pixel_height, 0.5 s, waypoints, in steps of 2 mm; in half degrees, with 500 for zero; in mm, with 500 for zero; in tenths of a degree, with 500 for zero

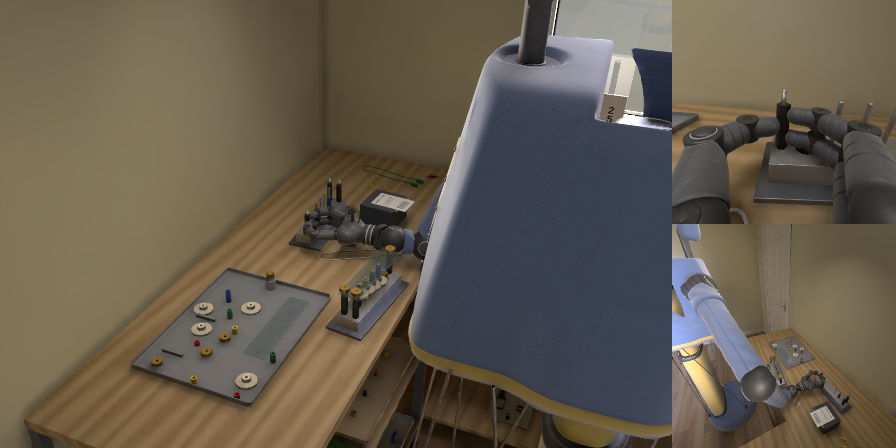R -76 1053 1824, -93 0 36, 36 0 93, 7, tips 0 -17 159, 15 13 160, -15 13 160. Base. Camera 1127, 0 50 87, 100 -1 0

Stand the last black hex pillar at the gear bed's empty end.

R307221037500500500505t500497500i500503500m500503500 B500500500
